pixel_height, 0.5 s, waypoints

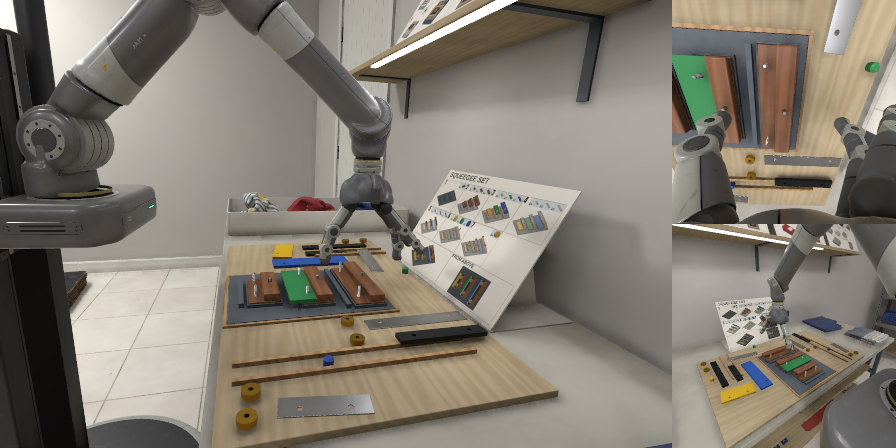R 68 243 764, 0 100 -1, 97 0 25, 144, tips 0 -85 177, 30 125 157, 0 82 179, -30 125 157. Base. Camera 341, 1 23 97, 100 -4 0

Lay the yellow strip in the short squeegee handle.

R341242102500500500465t500515499i500500500m500478499r500500500 B500500501
